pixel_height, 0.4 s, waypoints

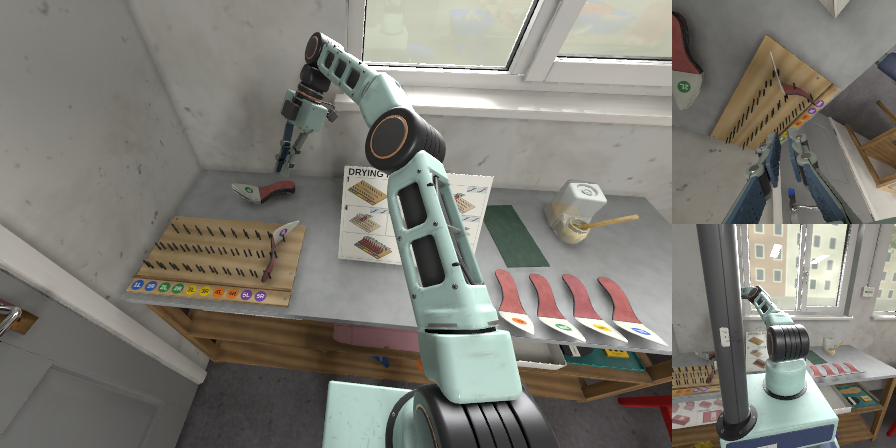R -141 450 595, -41 86 -31, 68 7 -73, 13. Base. Head 6 49. Camera 757, 0 75 66, 100 0 0

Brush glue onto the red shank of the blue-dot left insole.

R282166307 B501471500 E499500
